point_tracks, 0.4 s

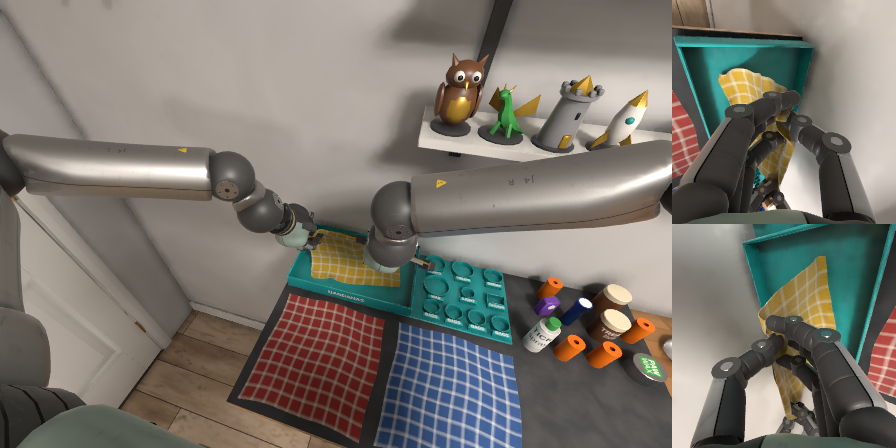R 105 65 666, 9 16 98, -32 94 -13, 0, tips 0 -9 145, 23 -8 143, 0 7 149, -23 -4 144. L -62 24 706, 28 20 94, 18 -97 16, 0, tips 0 5 145, 23 6 143, 0 -11 150, -23 4 144. Base. Camera 650, 0 -72 -69
0: (384.6, 246.9, 0.548)
1: (381.7, 247.0, 0.668)
2: (379.1, 255.2, 0.665)
3: (0.000, -0.009, 0.145)
4: (0.023, -0.008, 0.143)
5: (0.000, 0.007, 0.149)
6: (-0.023, -0.004, 0.144)
10: (288.5, 223.0, 0.594)
11: (310.5, 228.9, 0.708)
12: (308.9, 236.9, 0.705)
13: (0.000, 0.005, 0.145)
14: (0.023, 0.006, 0.143)
15: (0.000, -0.011, 0.150)
16: (-0.023, 0.004, 0.144)
base: (0.000, 0.000, 0.000)

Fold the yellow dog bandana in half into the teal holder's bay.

0: (385.3, 243.4, 0.581)
1: (382.5, 244.6, 0.700)
2: (380.1, 252.5, 0.697)
3: (0.000, 0.006, 0.137)
4: (0.023, -0.008, 0.142)
5: (0.000, -0.008, 0.142)
6: (-0.023, -0.007, 0.142)
10: (294.2, 221.9, 0.625)
11: (314.1, 227.9, 0.739)
12: (312.6, 235.6, 0.736)
13: (0.000, -0.011, 0.136)
15: (0.000, 0.007, 0.142)
16: (-0.023, 0.005, 0.143)
